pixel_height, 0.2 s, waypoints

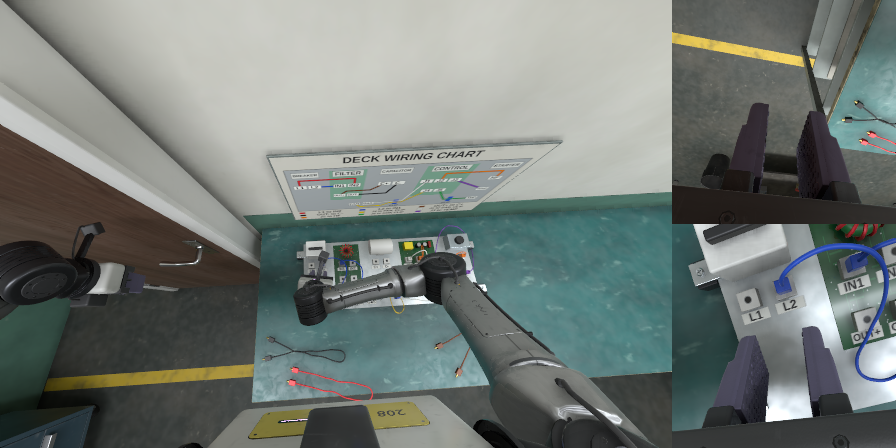R -55 730 100, 3 87 49, 100 0 -8, 28. L -458 514 55, 0 100 0, 100 0 7, 24. Base. Head -4 69. Camera 851, 0 93 36, 100 0 0

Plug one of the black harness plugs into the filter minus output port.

R311283147479525504500 L129283337 B500500500
